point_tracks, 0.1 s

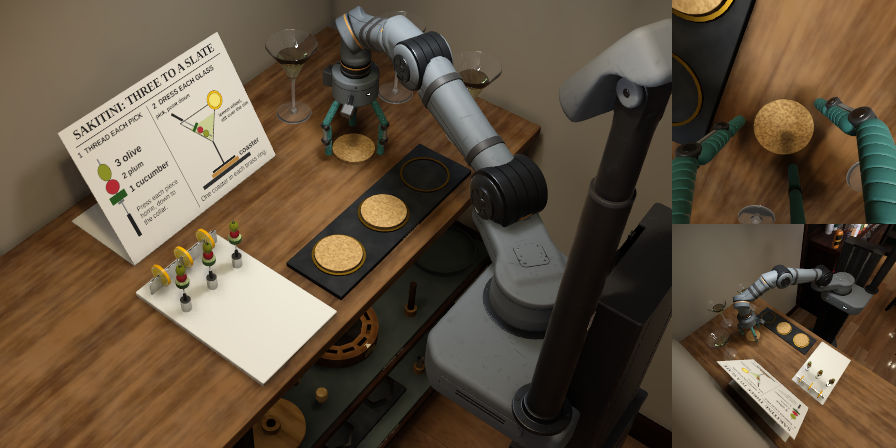R 40 -182 2026, -1 69 72, -85 37 -37, 116. Camera 1369, 1 -69 -73
0: (353.9, 98.8, 1.940)
1: (378.2, 131.2, 2.051)
2: (326.8, 151.8, 2.002)

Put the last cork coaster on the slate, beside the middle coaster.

0: (353.9, 102.9, 1.948)
1: (378.0, 134.9, 2.059)
2: (326.8, 155.5, 2.009)
